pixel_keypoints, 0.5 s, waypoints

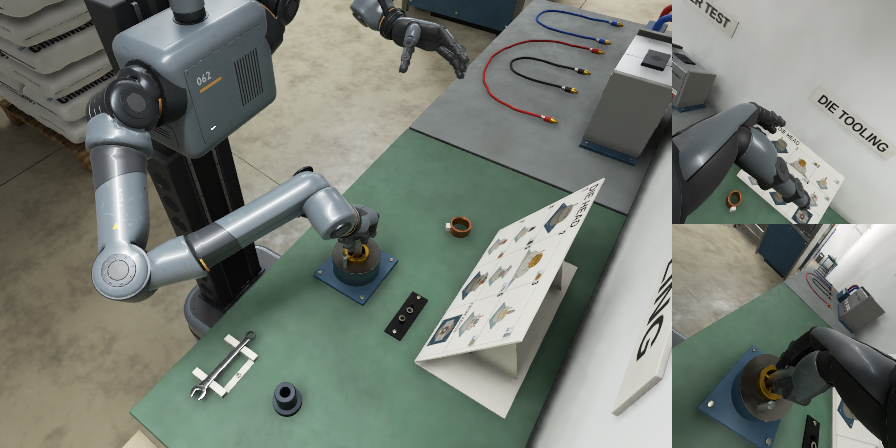R 41 40 1042, 4 66 75, 55 -64 54, 15, tips 17 33 123, 25 64 124, 6 65 125, -13 41 57. L 193 -316 946, 7 90 -43, -100 8 1, 96, tips 17 13 122, 29 -106 123, 6 -107 125, -18 -107 121. Base. Camera 918, -3 -65 -76

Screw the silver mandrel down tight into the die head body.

R518467501514525508523522494t504535483i498481493m500479490r500502499 L586196500567265500624257500 B500500500
